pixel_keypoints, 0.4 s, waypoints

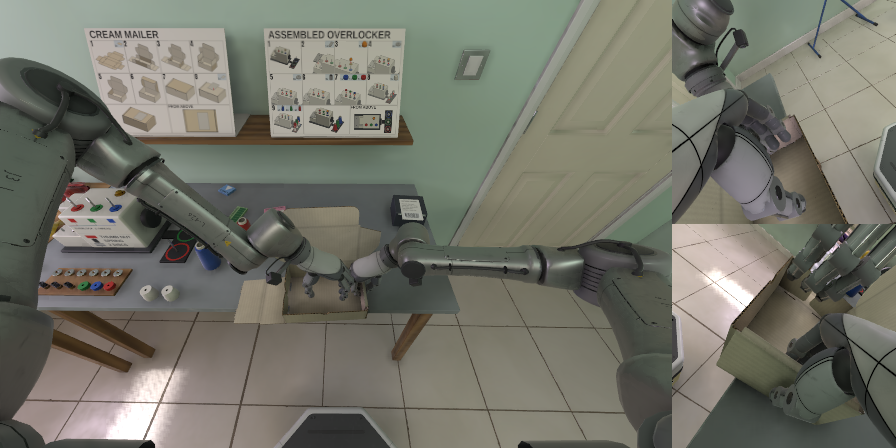R 82 200 715, 0 69 72, -100 3 -2, 4, tips 17 43 133, 26 63 135, 7 64 135, -11 64 131. L -24 180 609, -3 77 64, -100 3 -7, 62, tips 12 -12 134, 25 -90 136, 6 -90 135, -12 -91 131. Base. Head 0 46. Camera 1447, 0 -69 -72

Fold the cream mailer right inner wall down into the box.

R535564504534597502529597503t501525489i496484494m499492496r500497499 L525565505503612499538610500t499501500i500499500m500499500r500499500 B500500500
